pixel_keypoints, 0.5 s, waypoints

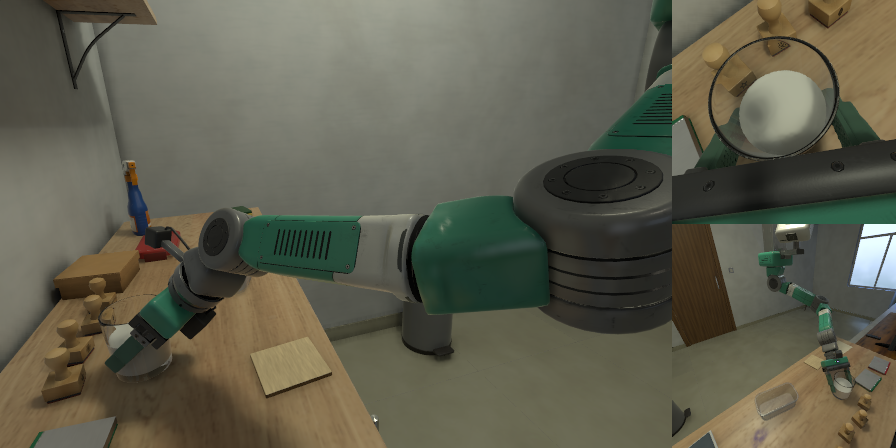R -273 163 499, -72 63 31, 15 -30 94, 75. Base. Camera 334, -3 -95 -29

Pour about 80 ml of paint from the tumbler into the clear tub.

R354583491280687501321633484 B500500500
